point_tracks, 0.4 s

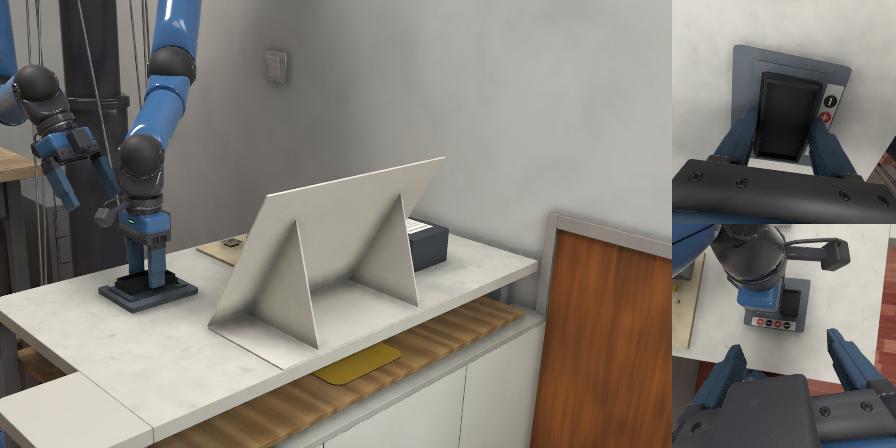R -442 -51 1373, 45 89 3, -46 26 -85, 94. L -346 93 1382, -4 95 31, -71 -24 66, 57. Base. Camera 562, 4 -95 -31
0: (61.0, 135.5, 1.370)
1: (113.6, 187.9, 1.422)
2: (67.5, 202.2, 1.325)
10: (142.9, 211.0, 1.345)
11: (134.4, 267.8, 1.407)
12: (157.4, 280.0, 1.356)
base: (0.000, 0.000, 0.000)

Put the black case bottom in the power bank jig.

0: (60.9, 135.5, 1.370)
1: (113.5, 187.8, 1.422)
2: (67.5, 202.2, 1.325)
10: (141.5, 210.3, 1.347)
11: (137.9, 268.8, 1.406)
12: (157.6, 277.8, 1.360)
